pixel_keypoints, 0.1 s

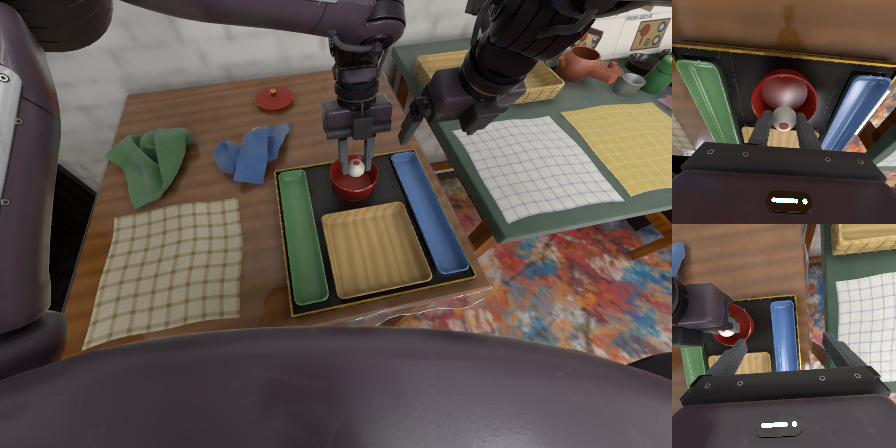R 171 -154 444, -7 19 98, 98 -17 11, 110. L 39 -116 521, 5 69 72, 98 -17 10, 35. Base. Head 0 60. Camera 1169, 0 -50 -87

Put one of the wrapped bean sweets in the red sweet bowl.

R644284498563369499637353499 L518327516530414513506420515
